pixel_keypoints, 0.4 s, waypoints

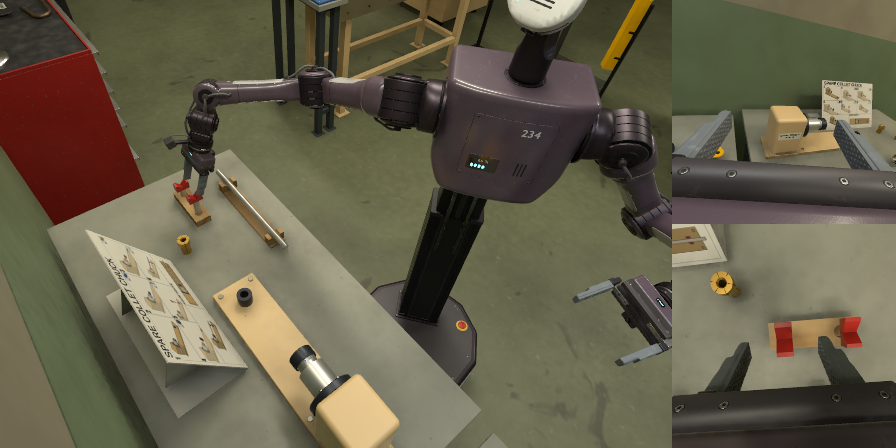R -424 -121 1324, -31 76 57, -63 -61 47, 72. L 467 182 780, -94 29 -16, -33 -79 51, 110. Base. Camera 1928, 5 -64 -77

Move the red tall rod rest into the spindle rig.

R364412533364470536354451526 L819620500 B500500500
